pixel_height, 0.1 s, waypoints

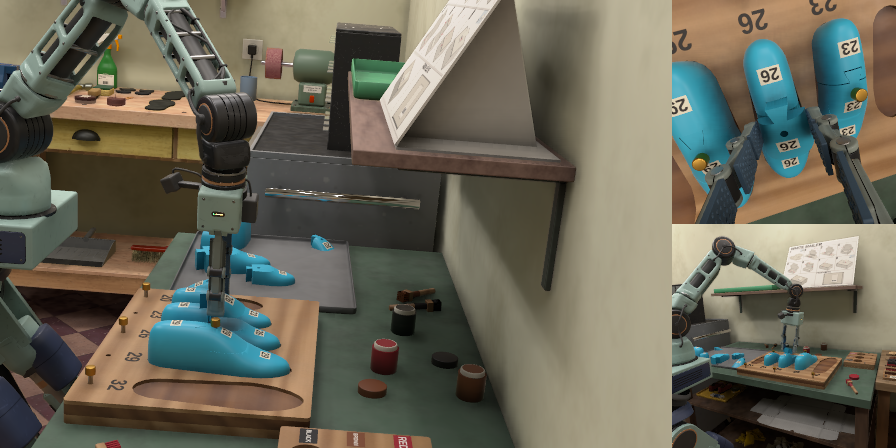R -144 462 1255, -2 99 15, 0 -15 99, 48. Base. Camera 573, 2 26 97, 100 -8 0

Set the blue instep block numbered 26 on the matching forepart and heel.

R218294108492500500490 B500500500
